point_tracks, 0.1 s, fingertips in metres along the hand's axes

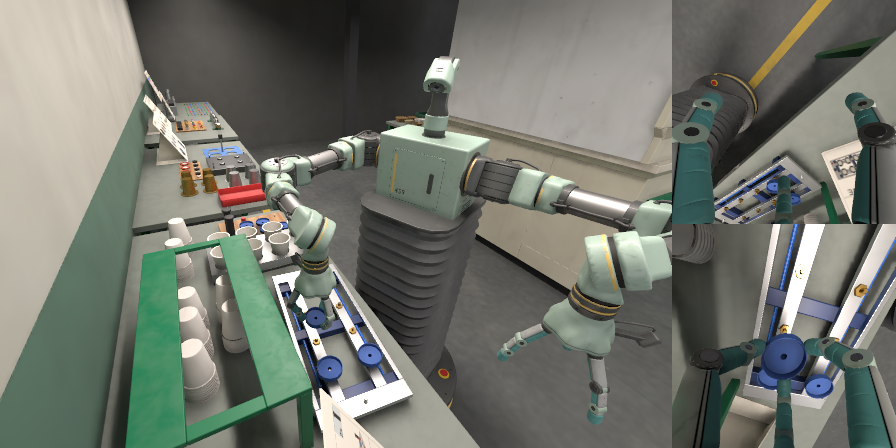R -49 224 758, -2 87 50, 99 -4 11, 51, tips 0 -32 146, 29 17 146, -30 17 147. L 389 259 552, -3 87 49, 18 49 -85, 142, tips 0 82 147, 71 -41 147, -71 -41 147. Base. Camera 708, 2 -87 -49
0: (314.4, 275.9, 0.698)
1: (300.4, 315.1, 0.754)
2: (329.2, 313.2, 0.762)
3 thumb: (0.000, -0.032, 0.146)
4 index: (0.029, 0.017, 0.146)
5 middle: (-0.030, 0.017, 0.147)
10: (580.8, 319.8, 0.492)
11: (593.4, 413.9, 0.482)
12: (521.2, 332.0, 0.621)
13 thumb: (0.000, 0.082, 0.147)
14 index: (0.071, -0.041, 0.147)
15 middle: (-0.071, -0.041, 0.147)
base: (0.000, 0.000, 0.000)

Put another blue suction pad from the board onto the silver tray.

0: (315.1, 288.5, 0.718)
1: (304.5, 325.5, 0.775)
2: (326.5, 324.0, 0.781)
3 thumb: (0.000, -0.029, 0.145)
4 index: (0.022, 0.015, 0.144)
5 middle: (-0.023, 0.014, 0.145)
10: (581.1, 320.0, 0.492)
11: (593.6, 414.1, 0.482)
12: (521.4, 332.2, 0.621)
